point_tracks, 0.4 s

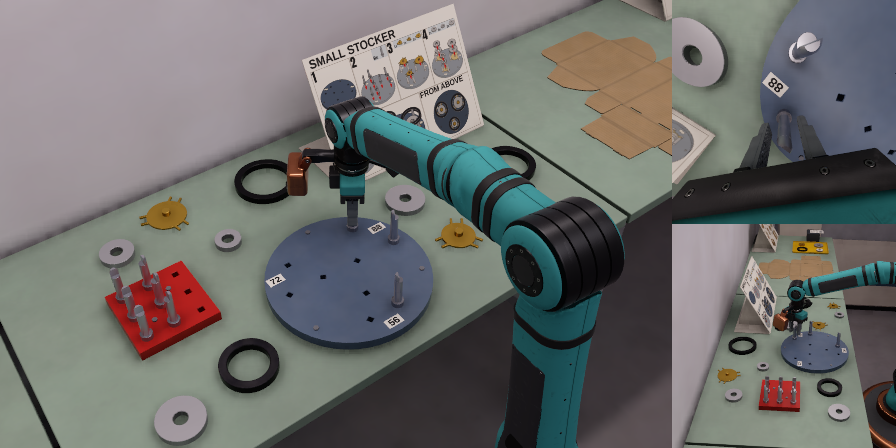R 34 -24 1508, 2 72 69, -1 69 -72, 36. Camera 1899, -2 -72 -69
0: (351.3, 166.0, 1.425)
1: (351.5, 202.2, 1.529)
2: (351.6, 221.0, 1.488)

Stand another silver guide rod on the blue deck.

0: (351.0, 157.3, 1.410)
1: (351.3, 194.4, 1.513)
2: (351.3, 213.2, 1.473)
